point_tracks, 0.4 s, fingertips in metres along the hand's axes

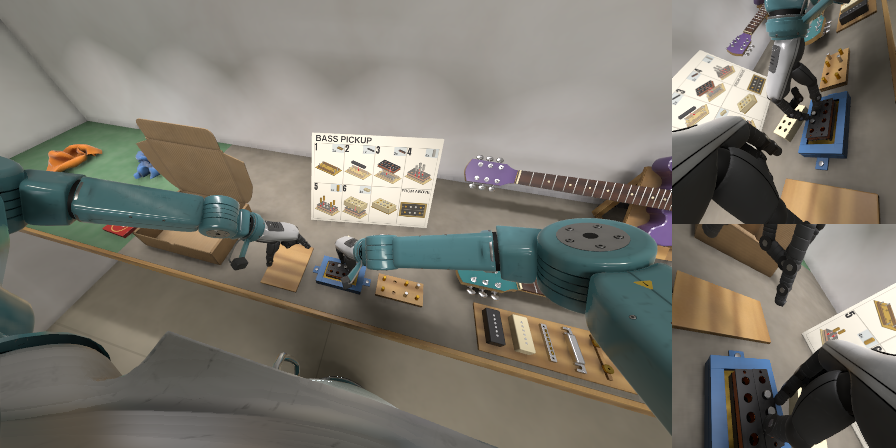R 29 118 657, 0 64 77, -50 -67 56, 6, tips 15 32 124, 15 62 125, 7 44 67. L -127 81 610, 0 64 77, -87 38 -31, 68, tips 15 10 124, 15 -103 125, 6 -43 74. Base. Head 16 50. Camera 1455, 0 -64 -77
0: (346.3, 239.4, 0.565)
1: (347.2, 266.7, 0.650)
2: (342.6, 259.9, 0.664)
3 thumb: (0.015, 0.032, 0.124)
4 index: (0.015, 0.062, 0.125)
5 middle: (0.007, 0.044, 0.067)
10: (280.0, 225.2, 0.517)
11: (272.9, 259.9, 0.596)
12: (303.1, 246.2, 0.624)
13 thumb: (0.015, 0.010, 0.124)
14 index: (0.015, -0.103, 0.125)
15 middle: (0.006, -0.043, 0.074)
base: (0.000, 0.000, 0.000)
head: (0.278, 0.877)

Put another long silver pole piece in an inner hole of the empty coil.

0: (359.0, 241.0, 0.546)
1: (358.8, 269.7, 0.629)
2: (352.7, 261.1, 0.647)
3 thumb: (0.015, 0.028, 0.125)
4 index: (0.015, 0.065, 0.125)
5 middle: (0.006, 0.044, 0.074)
10: (280.1, 225.1, 0.517)
11: (272.9, 259.8, 0.596)
12: (303.2, 246.1, 0.624)
13 thumb: (0.015, 0.009, 0.123)
15 middle: (0.006, -0.043, 0.075)
head: (0.276, 0.877)
